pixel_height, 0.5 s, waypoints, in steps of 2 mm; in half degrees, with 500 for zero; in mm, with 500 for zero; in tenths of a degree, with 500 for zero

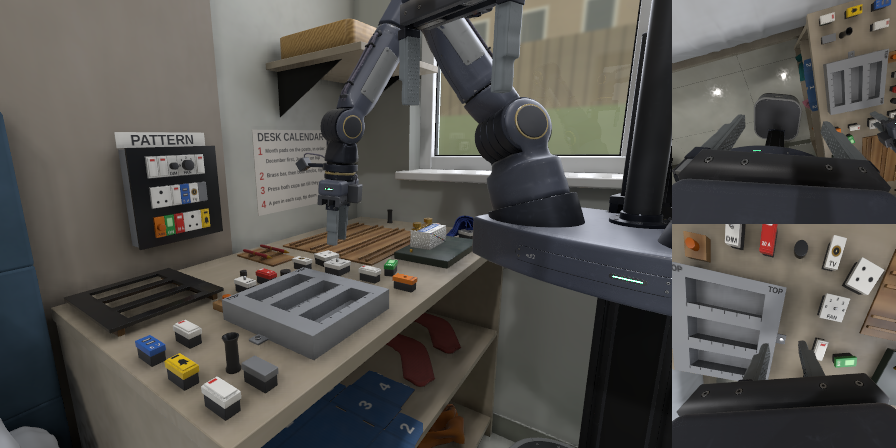R -3 192 756, -7 100 2, 37 1 93, 41. L 124 -54 419, 0 100 0, -54 0 84, 110. Base. Camera 1093, -1 21 98, 100 3 0

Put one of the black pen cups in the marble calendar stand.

R278264450502481505500 L450087573500500500500 B500500500
